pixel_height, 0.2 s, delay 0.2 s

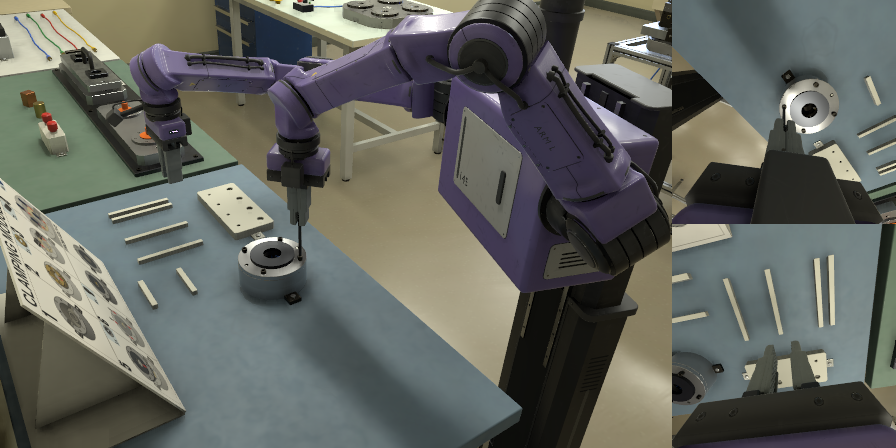R -314 557 1065, 1 100 1, -55 0 84, 22. L -51 536 878, 0 100 0, -97 0 23, 4. Base. Camera 680, 1 53 85, 100 -2 0

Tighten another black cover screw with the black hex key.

R171172123 L299218138500500500496
